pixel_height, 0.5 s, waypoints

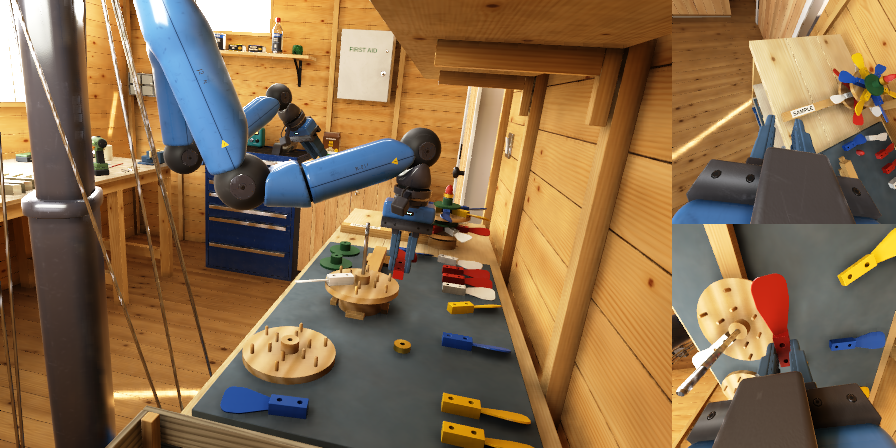R 148 302 807, -5 100 -1, 98 4 -20, 19. L -41 177 1414, 55 73 41, 72 -17 -67, 26. Base. Camera 432, 2 27 96, 100 -8 0

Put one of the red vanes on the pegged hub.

R374242140506434494481 L318153254 B500500500
